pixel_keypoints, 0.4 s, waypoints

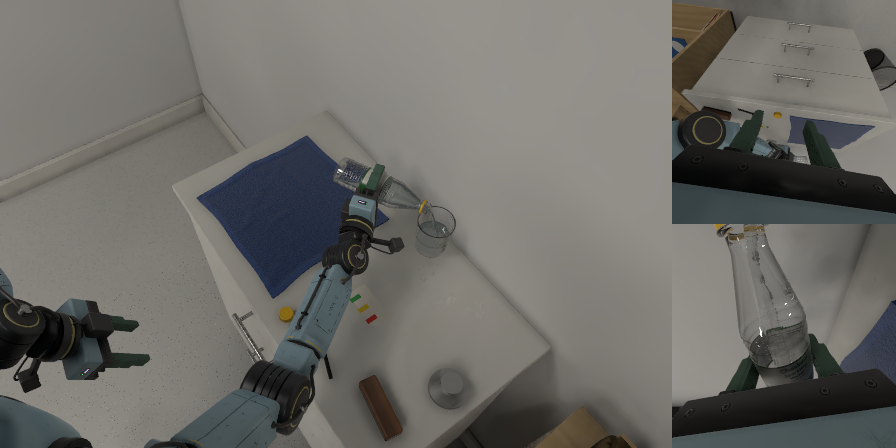R 90 -93 1130, 35 -78 52, 2 56 83, 59. L -331 195 867, 48 25 84, -46 -74 49, 55. Camera 1006, 1 -55 -83

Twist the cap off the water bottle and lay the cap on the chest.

R523499498542417500539449496 L233668500
